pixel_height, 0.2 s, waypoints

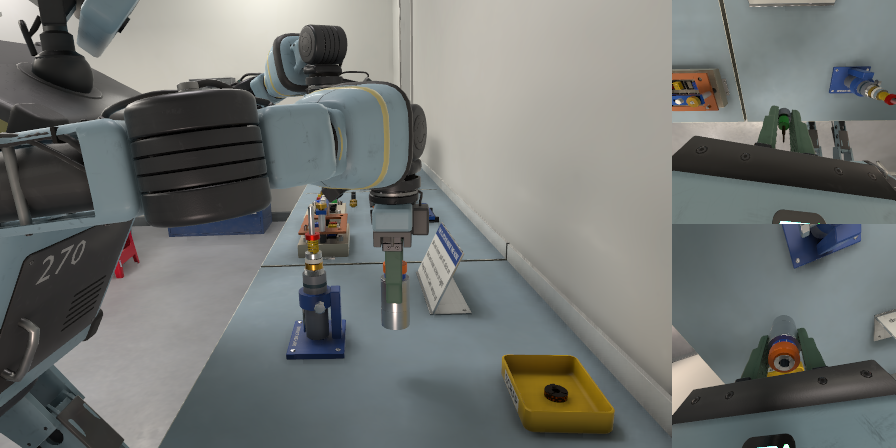R 69 253 629, 0 100 -1, 16 1 99, 38. L -21 111 963, -1 100 0, -28 0 -96, 16. Base. Camera 386, -1 25 97, 100 4 0

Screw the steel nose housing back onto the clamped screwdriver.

R388265163500483500462 L326157275500500500484 B500500500
